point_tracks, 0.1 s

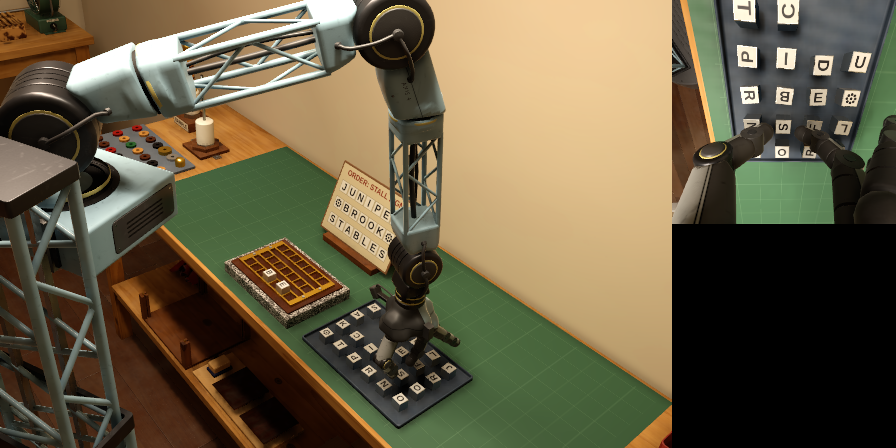R 138 290 1436, -3 81 58, 78 -34 52, 28, tips 0 -27 176, 30 125 157, 0 25 178, -30 125 157. Camera 1094, 5 -83 -56
0: (406.3, 320.0, 1.366)
1: (392.7, 367.4, 1.424)
2: (409.6, 357.0, 1.449)
3: (0.000, -0.027, 0.176)
4: (0.030, 0.125, 0.157)
5: (0.000, 0.025, 0.178)
6: (-0.030, 0.125, 0.157)

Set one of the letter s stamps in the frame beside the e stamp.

0: (406.9, 320.9, 1.366)
1: (393.5, 368.4, 1.423)
2: (410.6, 357.8, 1.448)
